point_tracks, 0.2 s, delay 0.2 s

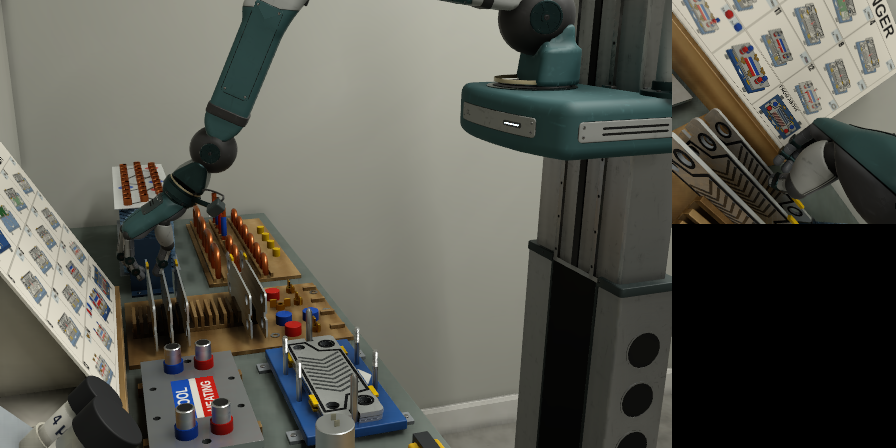R -315 77 1238, -7 88 47, -96 8 -28, 11, tips 15 34 124, 21 60 126, 4 59 125. Base. Camera 526, 0 -96 -28
0: (143.5, 205.6, 1.181)
1: (157.1, 268.2, 1.243)
2: (138.0, 270.0, 1.234)
3: (0.015, 0.034, 0.124)
4: (0.021, 0.060, 0.126)
5: (0.004, 0.059, 0.125)
base: (0.000, 0.000, 0.000)

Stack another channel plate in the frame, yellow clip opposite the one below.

0: (143.6, 212.2, 1.182)
1: (157.1, 274.5, 1.243)
2: (138.4, 276.3, 1.234)
3: (0.015, 0.034, 0.125)
4: (0.021, 0.060, 0.125)
